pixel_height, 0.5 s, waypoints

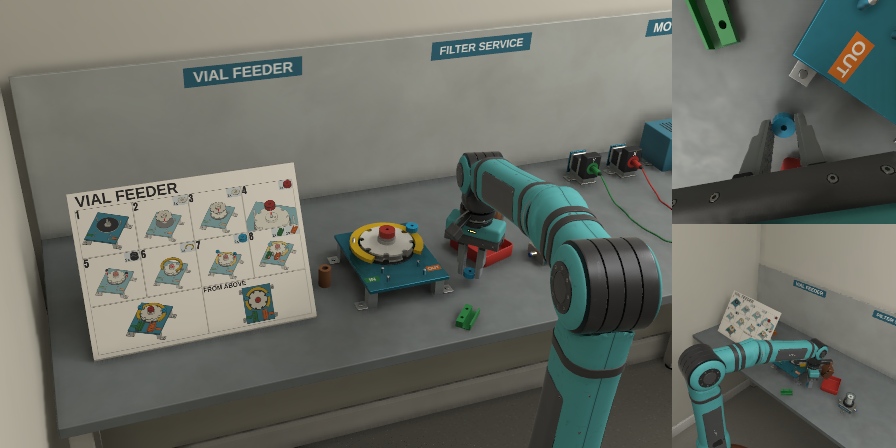R 295 980 1403, 0 100 0, -90 0 44, 25. Camera 1012, 1 53 85, 100 -2 0

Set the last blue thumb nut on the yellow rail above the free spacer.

R441223134519434499491
